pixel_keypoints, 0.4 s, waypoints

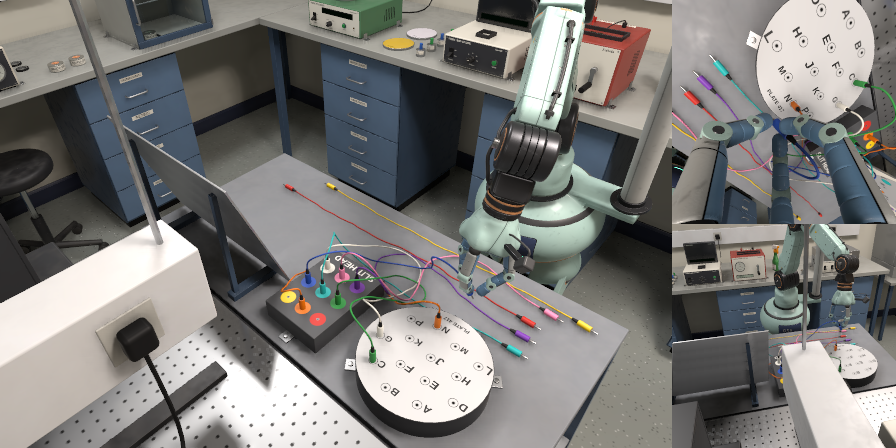R 226 103 839, -18 82 54, -95 -28 11, 13, tips 0 -23 147, 8 -1 142, -13 2 144. Base. Camera 766, -4 -78 -63

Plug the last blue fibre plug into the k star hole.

R636554486593624491584617481i483498489m516497492 B499500500
